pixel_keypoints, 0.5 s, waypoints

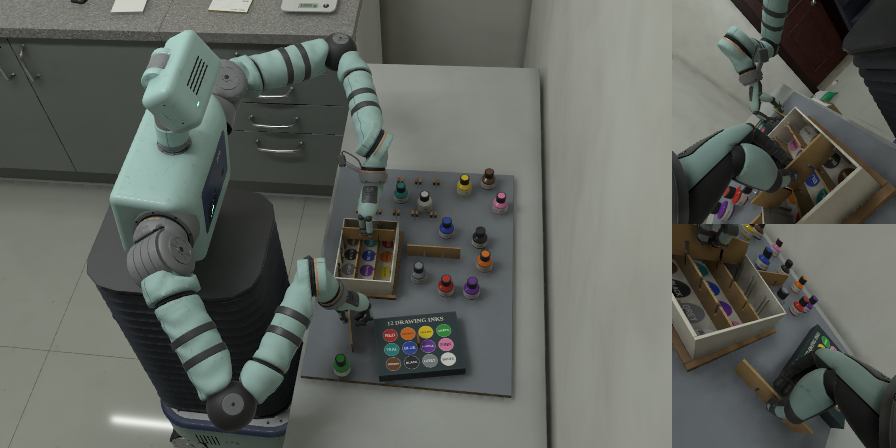R 34 206 1664, -9 62 78, 99 0 12, 14, tips 12 26 104, 18 53 106, 3 53 105. L 72 14 1763, 7 70 71, 13 -71 69, 0, tips 12 -34 104, 17 -44 106, 4 -45 105. Base. Camera 1482, -9 -62 -78

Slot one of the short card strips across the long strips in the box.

R521594500505640500523640500t500500500m500500500 L529465514532514515531526512t501489496i499507497m500503498 B500500500
